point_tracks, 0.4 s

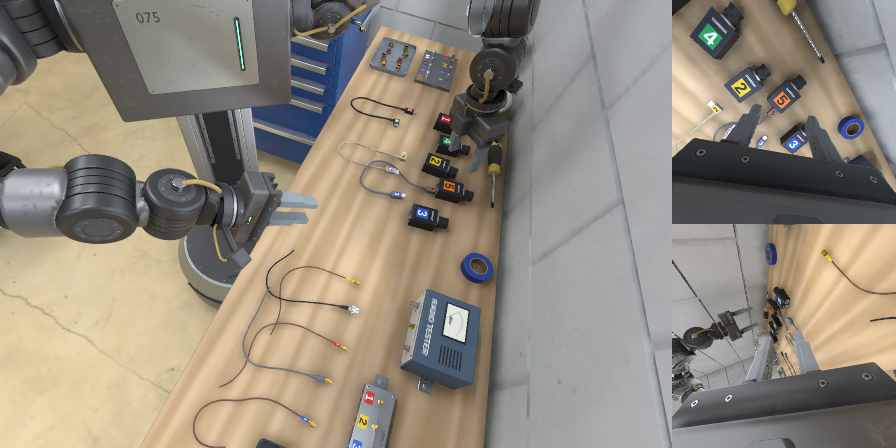R -53 -23 565, 79 1 61, -47 65 59, 28. L 275 -147 711, 5 58 82, 35 76 -55, 62. Camera 609, 11 -54 -83
0: (235.6, 206.7, 0.491)
1: (309.9, 199.6, 0.550)
2: (298.2, 218.8, 0.579)
10: (480.2, 106.8, 0.613)
11: (473.9, 167.6, 0.688)
12: (452.3, 143.0, 0.733)

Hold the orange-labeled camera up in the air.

0: (292.8, 198.5, 0.561)
1: (355.6, 181.0, 0.603)
2: (346.2, 197.5, 0.639)
10: (475.1, 122.1, 0.638)
11: (465.3, 180.8, 0.710)
12: (458.1, 154.5, 0.758)
